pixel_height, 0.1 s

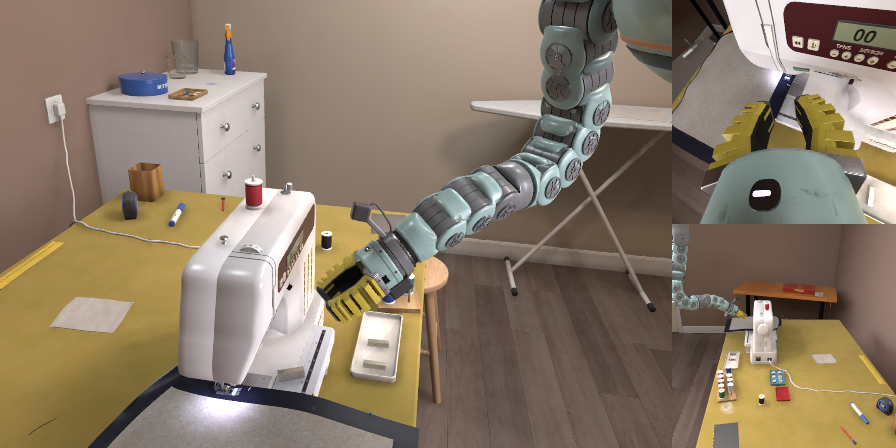R 11 418 675, -79 56 -26, -31 0 95, 26. Camera 639, 1 41 91, 100 -3 0

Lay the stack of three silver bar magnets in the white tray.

R332311201500500500498
